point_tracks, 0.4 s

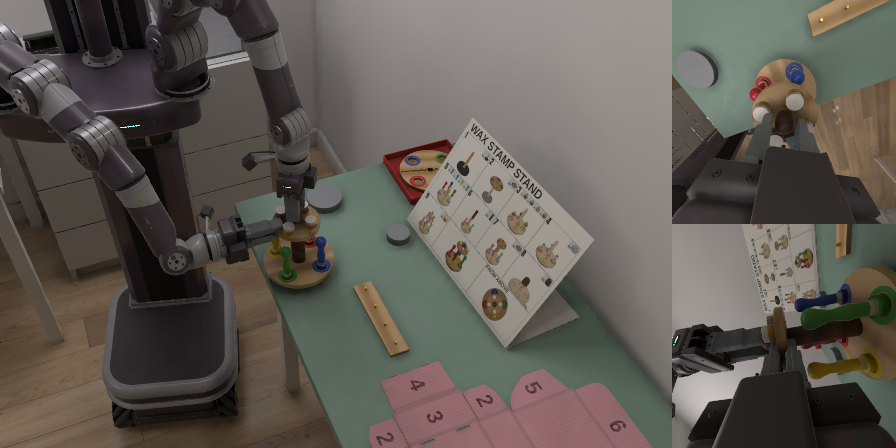R -125 9 1578, 93 -26 25, 0 69 72, 11. L -86 -32 1562, 1 70 72, -20 70 -68, 34. Base. Camera 1279, 0 -70 -71
0: (222.2, 242.1, 1.548)
1: (276.0, 222.1, 1.567)
2: (276.9, 232.0, 1.589)
10: (291.9, 165.4, 1.476)
11: (291.7, 216.9, 1.543)
12: (297.6, 199.3, 1.580)
base: (0.000, 0.000, 0.000)

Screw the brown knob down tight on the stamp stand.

0: (222.2, 242.2, 1.548)
1: (276.4, 224.2, 1.570)
2: (276.9, 230.6, 1.584)
10: (291.4, 165.9, 1.477)
11: (297.4, 211.0, 1.557)
12: (291.4, 206.1, 1.568)
